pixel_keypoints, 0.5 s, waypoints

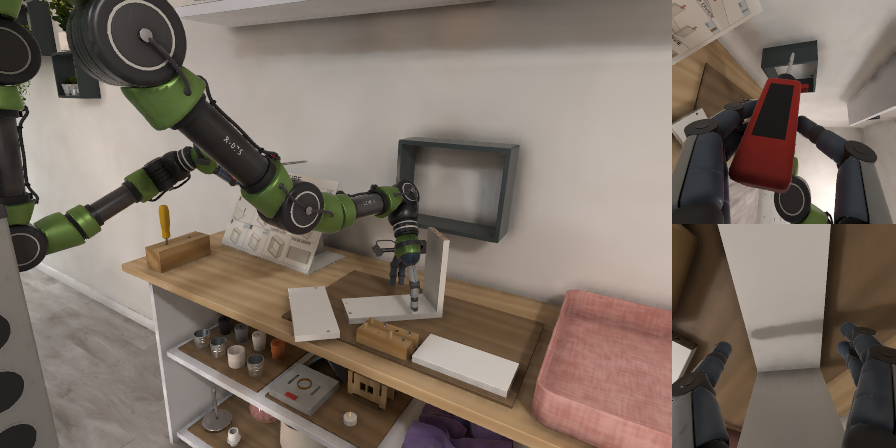R 173 169 1044, 1 95 30, -16 -30 94, 119, tips 0 -68 145, 12 68 146, -12 68 147. L -216 -153 1080, 97 16 19, 23 -86 -46, 35, tips 0 19 141, 12 -33 148, -12 -32 148. Base. Camera 1314, 1 -95 -30

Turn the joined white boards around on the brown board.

R570523496578611492560573499i500501500m500500500 L369397499418400503416421496t500469481i500535489m500534489 B500499500
